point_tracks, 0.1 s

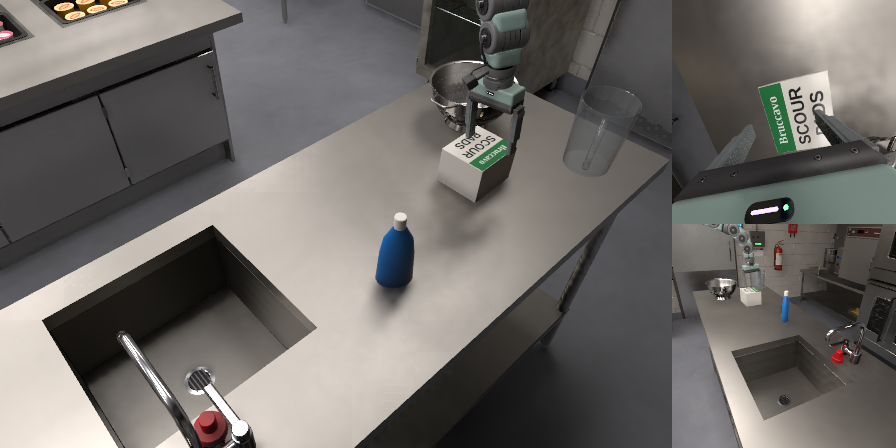R 360 -196 1259, 7 75 66, -67 -45 59, 101. Base. Camera 1822, 0 -70 -72
0: (495.5, 92.2, 1.181)
1: (511.7, 148.5, 1.223)
2: (468.1, 129.9, 1.295)
base: (0.000, 0.000, 0.000)

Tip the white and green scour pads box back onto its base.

0: (506.3, 83.2, 1.201)
1: (512.7, 135.9, 1.260)
2: (482.3, 121.7, 1.307)
